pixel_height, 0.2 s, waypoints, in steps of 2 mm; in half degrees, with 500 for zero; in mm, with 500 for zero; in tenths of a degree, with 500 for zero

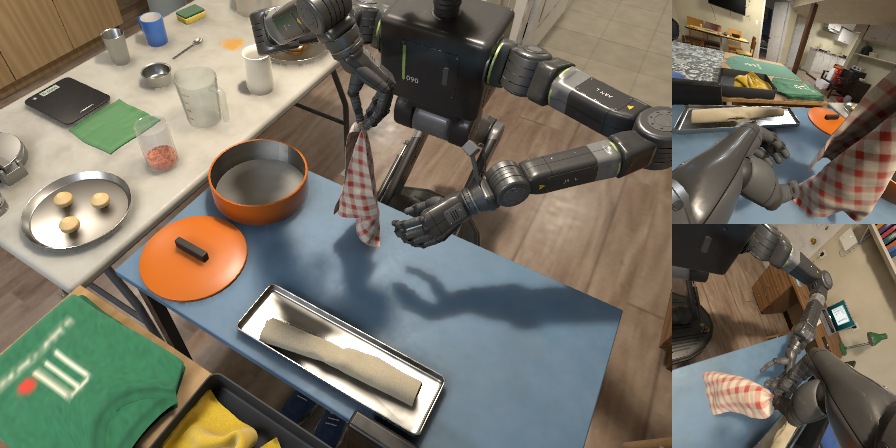R 59 584 770, -13 97 -21, 99 12 -5, 0, tips 16 36 124, 21 47 125, 5 47 124, -13 47 122, -27 49 110. L 146 792 698, -64 63 45, 58 0 82, 33, tips 15 -23 124, 21 -71 125, 4 -71 125, -12 -71 121, -28 -74 109. Base. Camera 1691, 0 76 65, 100 0 0

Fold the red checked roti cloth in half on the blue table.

R366118553t503529487i498483492m500493496r500500500l500500500 L398212448500490500501t500500500i500500500m500500500l500500500 B500500500
